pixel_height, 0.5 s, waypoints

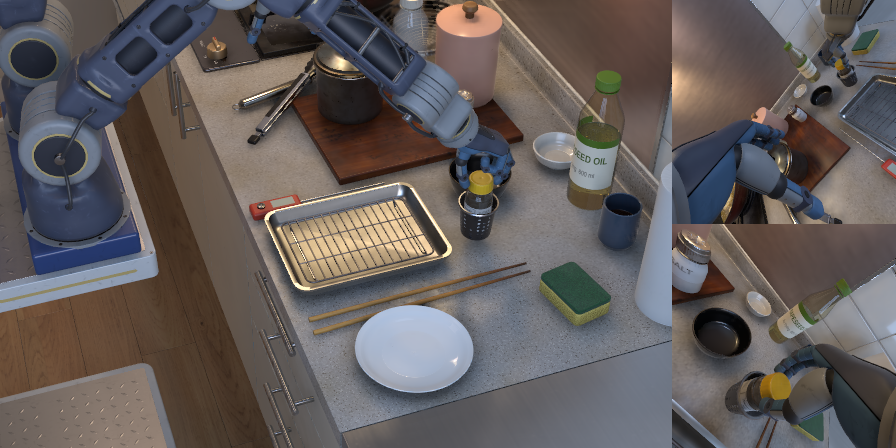R 213 1070 1360, 0 100 0, 95 0 33, 33, tips 13 15 104, 20 60 105, 5 62 105, -8 35 49. L -92 906 1523, 0 100 0, -95 0 -33, 81, tips 13 10 103, 18 -89 104, 3 -89 105, -11 -90 102. Camera 1192, -1 65 76, 100 1 0

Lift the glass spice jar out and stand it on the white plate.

R480177122500500500485t500505499i500498500m500496499r500500500
